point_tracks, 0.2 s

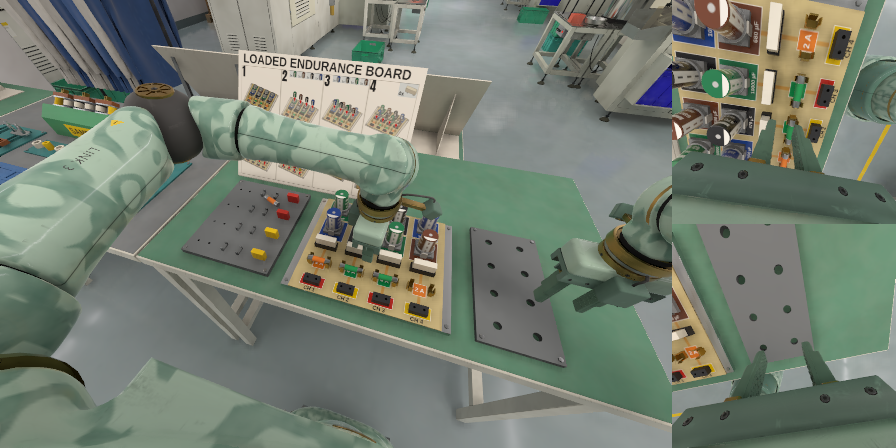R 374 124 409, 0 65 76, 95 23 -20, 49. L 69 52 499, 0 64 77, -37 72 -59, 24. Base. Head 17 50. Camera 495, 0 -65 -76
0: (625.4, 259.1, 0.317)
1: (537.4, 292.0, 0.416)
2: (584.7, 303.9, 0.402)
10: (376.4, 208.2, 0.407)
11: (365.8, 257.6, 0.486)
12: (372.0, 240.8, 0.512)
base: (0.000, 0.000, 0.000)
head: (0.299, 0.867)

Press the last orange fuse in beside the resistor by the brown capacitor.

0: (625.1, 259.0, 0.318)
1: (537.3, 292.0, 0.416)
2: (584.5, 303.8, 0.402)
10: (352.0, 190.0, 0.424)
11: (345.0, 240.8, 0.503)
12: (352.8, 225.7, 0.528)
